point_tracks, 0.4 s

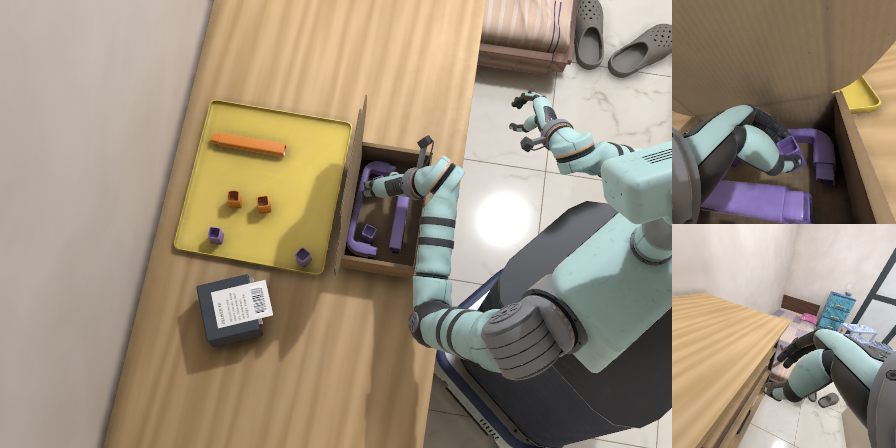R 373 -226 1778, -50 2 87, 20 -97 14, 33, tips 13 16 104, 18 62 105, 4 62 105. L 93 -90 1857, -13 -11 99, 94 -33 9, 22, tips 13 -22 104, 18 -56 105, 3 -57 105. Base. Camera 2567, -2 -30 -95
0: (556.6, 105.7, 1.674)
1: (512.8, 126.2, 1.774)
2: (517.1, 101.9, 1.782)
3: (0.013, 0.016, 0.104)
4: (0.018, 0.062, 0.105)
5: (0.004, 0.062, 0.105)
10: (388.7, 185.5, 1.739)
11: (387.2, 178.6, 1.859)
12: (369.1, 184.8, 1.855)
13: (0.013, -0.022, 0.104)
14: (0.018, -0.056, 0.105)
15: (0.003, -0.057, 0.105)
base: (0.000, 0.000, 0.000)

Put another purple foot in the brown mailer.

0: (556.6, 105.7, 1.674)
1: (512.8, 126.3, 1.774)
2: (517.1, 101.8, 1.782)
10: (388.7, 185.5, 1.739)
11: (389.5, 177.9, 1.860)
12: (367.0, 185.7, 1.856)
13: (0.013, -0.016, 0.104)
14: (0.018, -0.062, 0.105)
15: (0.003, -0.062, 0.105)
